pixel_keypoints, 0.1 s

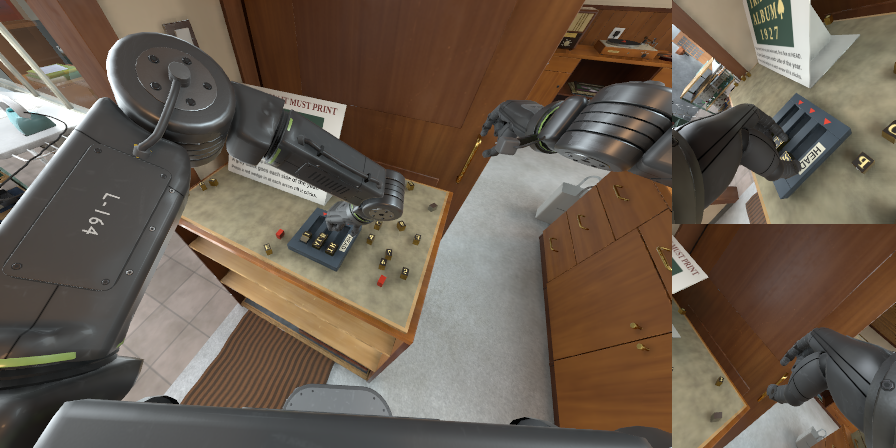R 288 -158 429, 2 21 98, 4 -98 21, 19, tips 12 17 104, 12 61 105, 6 36 63, -9 34 55, -18 32 50. L 24 13 564, 7 63 77, 79 44 -43, 19, tips 12 -18 104, 13 -61 105, 5 -37 61, -8 -34 55, -18 -33 50. Base. Camera 539, 0 -65 -76

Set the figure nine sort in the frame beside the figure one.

R702303500t500500500i500500500m500500500l500500500 L526448547534504535522490547t500500500m500500500r500500500l501500500 B500500500
